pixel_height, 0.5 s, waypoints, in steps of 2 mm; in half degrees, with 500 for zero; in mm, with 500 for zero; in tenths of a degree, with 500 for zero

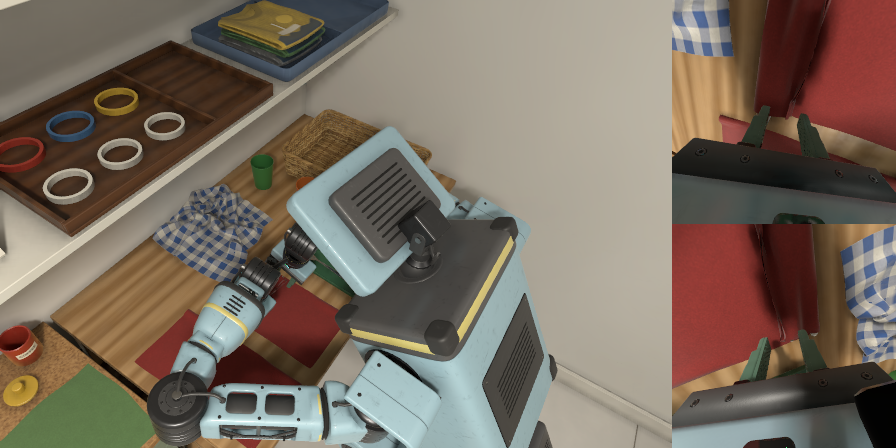R -70 1020 720, -25 95 17, -78 -30 54, 39. L -161 1021 613, -25 95 17, 79 30 -54, 40. Base. Camera 1867, 5 74 67, 100 -7 0

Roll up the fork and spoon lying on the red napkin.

R277269432485500477531 L239302431485500478530 B500500500
